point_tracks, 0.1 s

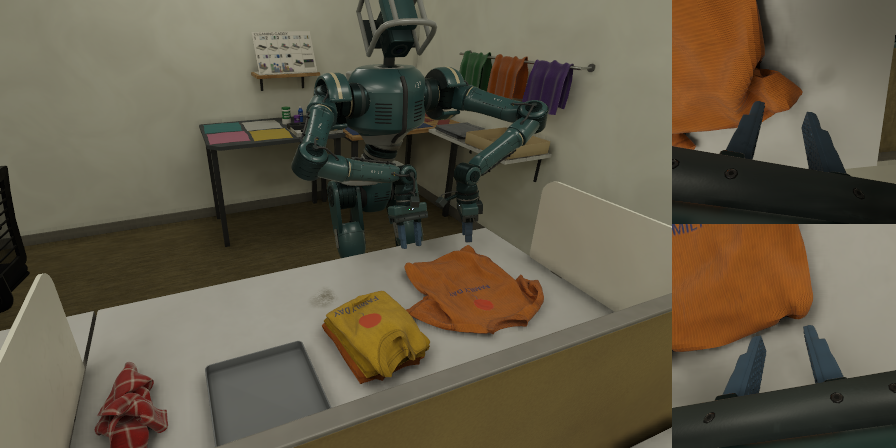R 230 59 1242, 13 99 11, -93 16 -32, 40. L 425 35 1313, 14 90 42, 10 -44 89, 40. Base. Camera 706, 0 -89 -46
0: (405.9, 203.6, 1.229)
1: (418.6, 240.7, 1.252)
2: (401.5, 244.1, 1.233)
10: (466.1, 199.8, 1.263)
11: (464.4, 229.8, 1.340)
12: (467.9, 238.3, 1.286)
base: (0.000, 0.000, 0.000)

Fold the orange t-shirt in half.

0: (405.9, 203.5, 1.229)
1: (418.6, 240.6, 1.252)
2: (401.5, 244.0, 1.232)
10: (468.0, 200.8, 1.262)
11: (463.7, 230.5, 1.342)
12: (469.4, 239.1, 1.288)
